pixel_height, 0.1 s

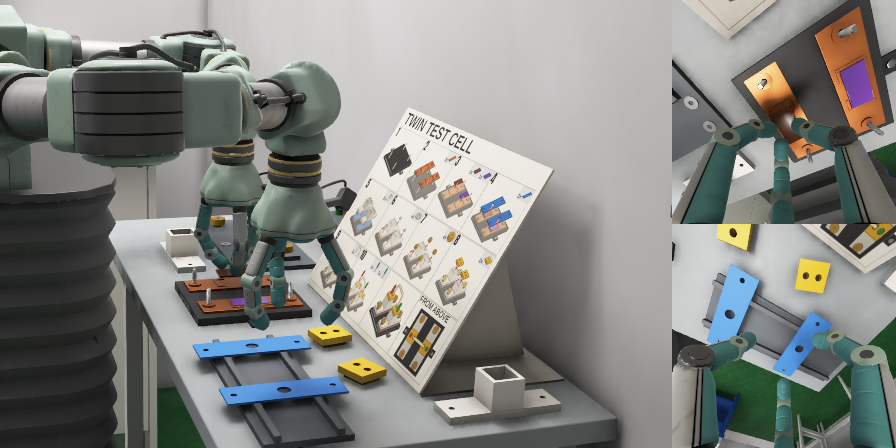R -36 435 1210, -1 100 0, 32 0 -95, 72, tips 0 -44 147, 38 22 146, -38 22 146. L -131 490 1551, 1 100 0, 32 0 -95, 18, tips 0 18 147, 12 -11 145, -12 -11 145. Base. Camera 535, 1 27 96, 100 -4 0

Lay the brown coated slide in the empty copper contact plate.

R289307099500500500501t500501500i501500500m500500500 L232265038501499500485t500493497i498505498m502505498 B500500500
